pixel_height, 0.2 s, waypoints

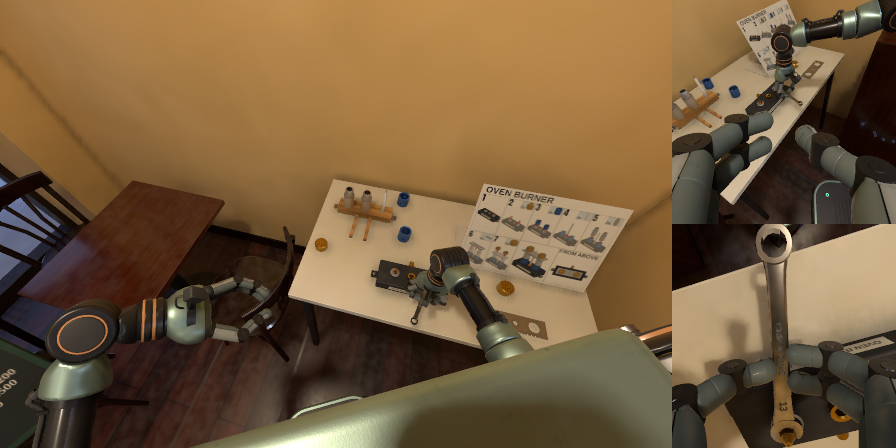R 270 828 330, -4 100 0, -88 -3 48, 7, tips 0 -14 131, 12 10 131, -12 10 130. L -135 483 181, 83 47 31, 29 11 -95, 18, tips 0 18 145, 12 -17 146, -12 -17 146. Base. Head -13 53. Camera 884, 0 80 60, 100 0 0

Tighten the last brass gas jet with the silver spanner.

R417295057500517500493t500516489i500488492m500485489 L260303400500500500499t500500500i500500500m500501500 B500500500 E501501
